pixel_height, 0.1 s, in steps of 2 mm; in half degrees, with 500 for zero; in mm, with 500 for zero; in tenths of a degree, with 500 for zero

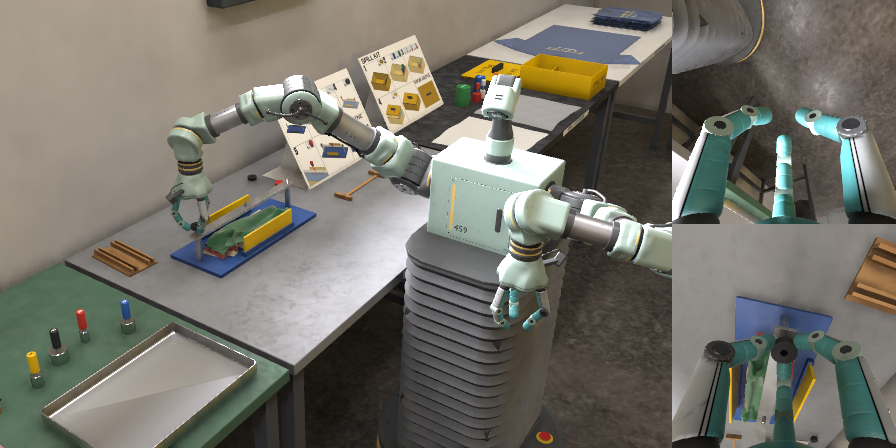R -350 884 1629, 0 100 -1, -61 1 79, 24, tips 0 -19 146, 18 10 146, -18 11 146. L 355 851 1182, 0 100 0, 83 0 -56, 31, tips 0 23 147, 20 -12 147, -21 -12 146. Base. Camera 1822, 0 48 88, 100 0 0

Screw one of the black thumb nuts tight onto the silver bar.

R195224469500500500485t500507497i491495496m510494495 L515319485500500500501i500500500m500499500 B500500500
